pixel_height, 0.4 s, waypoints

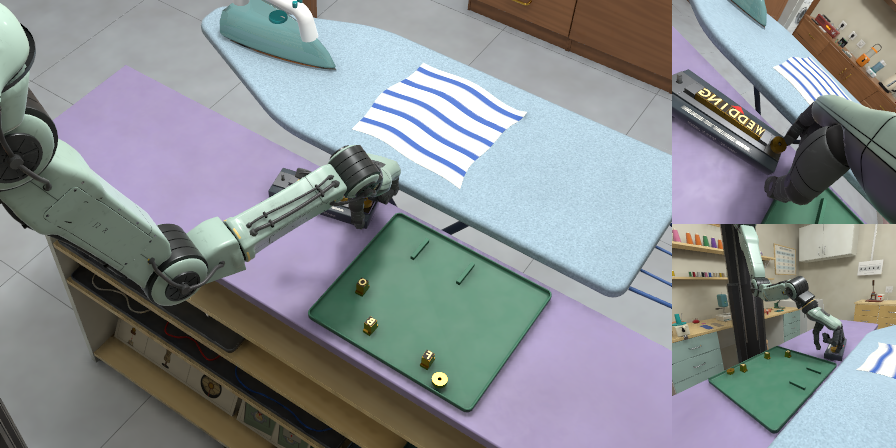R 50 1356 1190, 0 100 0, 38 0 92, 35, tips 20 20 148, 19 95 150, 7 53 89, -13 49 80. Camera 1408, -1 76 65, 100 1 0

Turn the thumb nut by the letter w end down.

R361216052500500500498t500500500i500495499m500500500r500500499
